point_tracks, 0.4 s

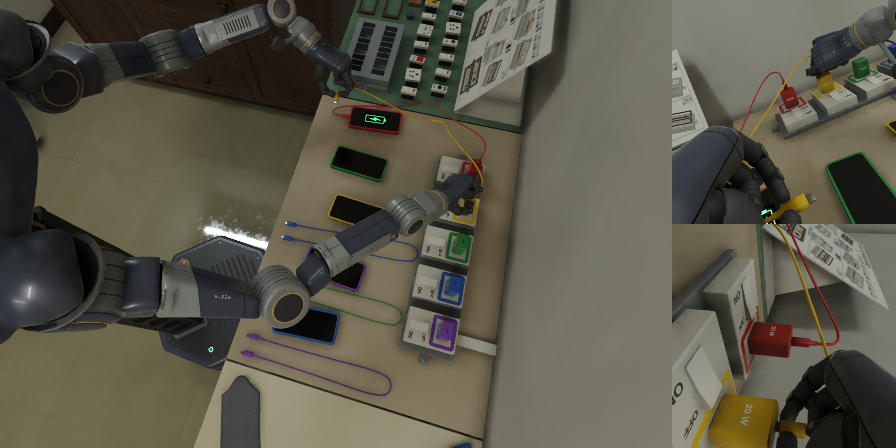R 337 -54 899, 82 34 46, 28 -94 19, 0, tips 14 37 105, 18 58 109, 7 46 62, -10 43 56, -23 41 51. L 9 -329 960, 17 69 70, -92 -14 37, 3, tips 20 -33 108, 19 -55 108, 7 -46 62, -10 -43 56, -22 -42 51. Base. Camera 920, -4 -36 -93
0: (439.5, 181.6, 0.844)
1: (472.8, 204.6, 0.897)
2: (474.5, 196.9, 0.901)
3: (0.014, 0.037, 0.105)
4: (0.018, 0.058, 0.109)
5: (0.007, 0.046, 0.062)
6: (-0.010, 0.043, 0.056)
7: (-0.023, 0.041, 0.051)
10: (329.9, 48.7, 0.877)
11: (334.4, 96.0, 0.965)
12: (342.5, 96.1, 0.956)
13: (0.020, -0.033, 0.108)
14: (0.019, -0.055, 0.108)
15: (0.007, -0.046, 0.062)
16: (-0.010, -0.043, 0.056)
17: (-0.022, -0.042, 0.051)
base: (0.000, 0.000, 0.000)

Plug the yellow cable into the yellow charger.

0: (435.9, 184.7, 0.857)
1: (471.5, 206.4, 0.904)
2: (473.1, 198.8, 0.908)
3: (0.021, 0.060, 0.089)
4: (0.024, 0.033, 0.090)
6: (-0.011, 0.044, 0.056)
7: (-0.022, 0.041, 0.051)
10: (330.3, 48.9, 0.877)
11: (335.2, 96.1, 0.965)
12: (342.3, 96.2, 0.957)
13: (0.020, -0.044, 0.101)
14: (0.021, -0.042, 0.100)
17: (-0.022, -0.042, 0.050)
